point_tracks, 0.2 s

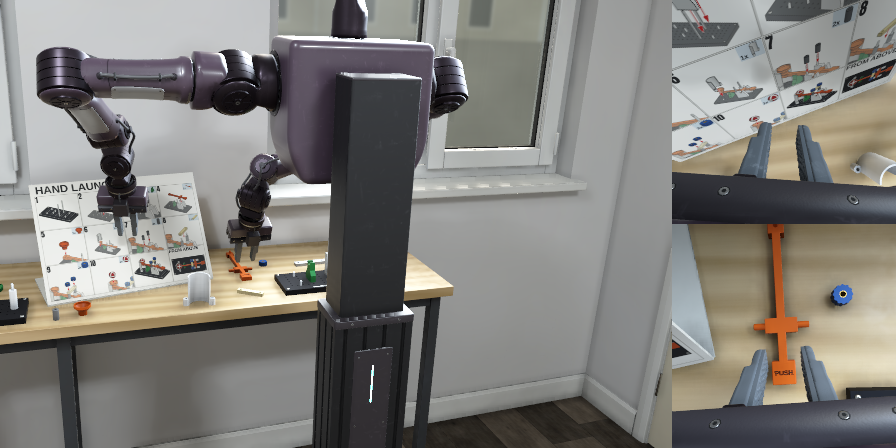R -248 89 1852, -20 76 62, 92 -8 39, 31. L -513 15 1668, -9 77 63, 99 2 12, 23. Base. Camera 709, 5 -95 -30
0: (249.5, 222.2, 1.777)
1: (235.1, 256.4, 1.842)
2: (253.2, 254.5, 1.862)
10: (121.1, 190.0, 1.592)
11: (135.6, 229.2, 1.671)
12: (117.6, 228.9, 1.666)
base: (0.000, 0.000, 0.000)

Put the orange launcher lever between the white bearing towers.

0: (249.3, 222.3, 1.778)
1: (234.8, 256.2, 1.844)
2: (253.0, 254.5, 1.863)
10: (121.4, 189.9, 1.593)
11: (135.9, 229.1, 1.671)
12: (117.9, 228.8, 1.666)
